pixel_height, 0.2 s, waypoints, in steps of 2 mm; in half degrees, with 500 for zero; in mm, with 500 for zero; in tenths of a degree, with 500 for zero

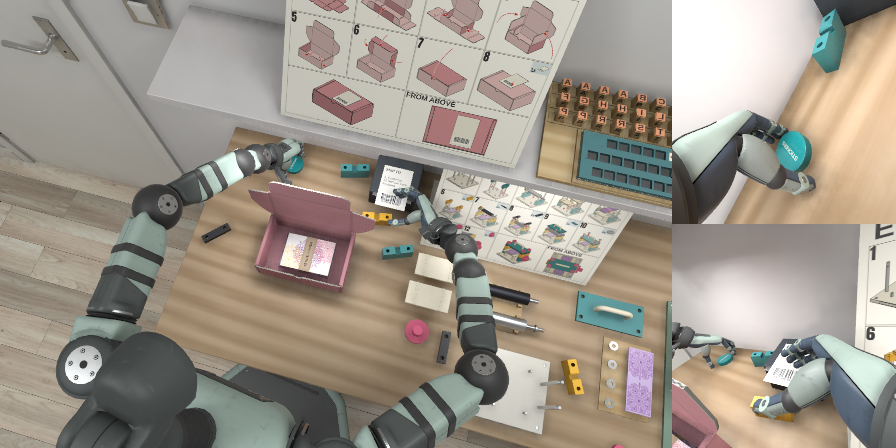R 126 1078 449, -84 49 21, 25 0 97, 68, tips 13 -1 104, 18 80 106, 3 80 105, -11 80 102. L -135 1184 622, 2 100 3, -58 3 -82, 67, tips 13 1 104, 17 -77 107, 3 -80 105, -10 -81 102. Base. Camera 1980, -1 94 35, 100 1 0

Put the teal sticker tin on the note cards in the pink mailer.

R394206451500500500499t500500501i500500500m500501500r500500500 L292163398500500500495t500494500i501494498m500504500r500505500 B500500500
